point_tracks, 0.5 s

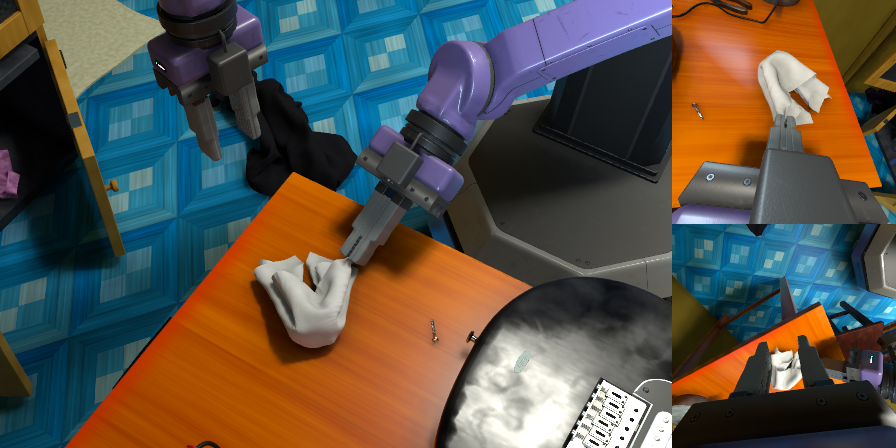R -107 -90 866, 10 69 72, 77 -51 38, 36. L 22 27 901, -56 83 7, -75 -54 38, 2. Camera 1480, 2 -59 -80
0: (202.2, 30.0, 0.780)
1: (204.3, 145.9, 0.855)
2: (250.3, 119.7, 0.876)
10: (421.9, 152.1, 0.892)
11: (348.8, 243.1, 0.905)
12: (364.7, 254.6, 0.897)

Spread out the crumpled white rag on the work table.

0: (264.4, 85.8, 0.790)
1: (269.4, 194.2, 0.867)
2: (300.9, 162.1, 0.892)
10: (466.0, 155.2, 0.833)
11: (377.1, 234.1, 0.876)
12: (387.4, 248.2, 0.865)
